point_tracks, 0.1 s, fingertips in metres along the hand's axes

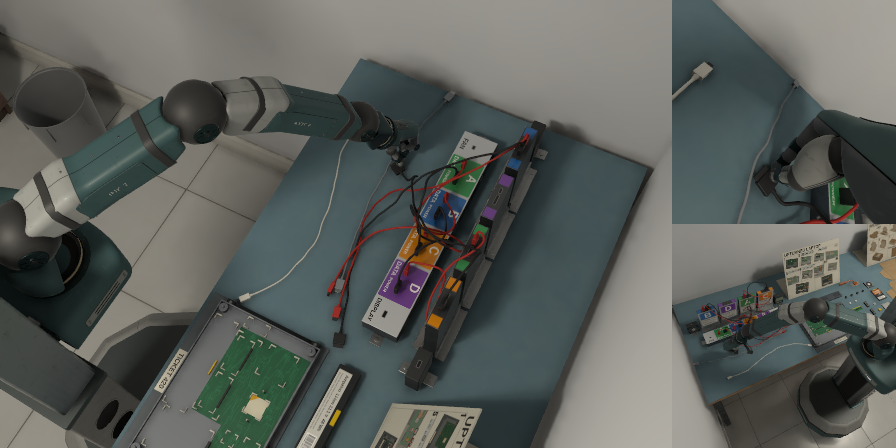R 140 -138 1634, 11 60 79, 75 -57 33, 0, tips 13 41 124, 17 48 125, 6 43 69. Base. Camera 1431, -7 -44 -89
0: (398.4, 118.0, 1.539)
1: (397.4, 160.7, 1.631)
2: (404.2, 155.6, 1.637)
3 thumb: (0.013, 0.041, 0.124)
4 index: (0.017, 0.048, 0.125)
5 middle: (0.006, 0.043, 0.069)
base: (0.000, 0.000, 0.000)

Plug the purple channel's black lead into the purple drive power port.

0: (403.7, 121.3, 1.537)
1: (398.2, 160.5, 1.634)
2: (405.8, 156.2, 1.640)
3 thumb: (0.016, 0.042, 0.124)
4 index: (0.017, 0.050, 0.125)
5 middle: (0.006, 0.044, 0.070)
base: (0.000, 0.000, 0.001)
